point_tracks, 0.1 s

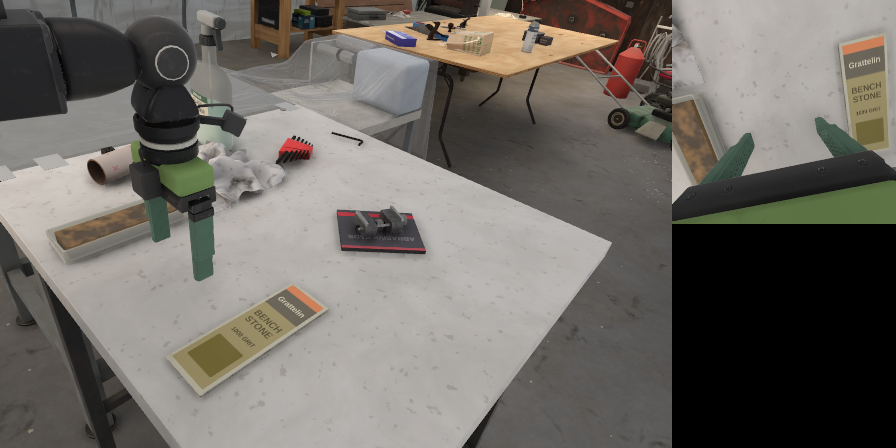R -210 35 607, -11 82 56, 72 45 -52, 96. Camera 433, 10 -83 -55
0: (171.5, 170.0, 0.540)
1: (157.9, 229.3, 0.637)
2: (204.3, 270.3, 0.577)

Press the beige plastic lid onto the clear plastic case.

0: (209.5, 193.1, 0.505)
1: (189.5, 252.7, 0.602)
2: (242.3, 298.4, 0.541)
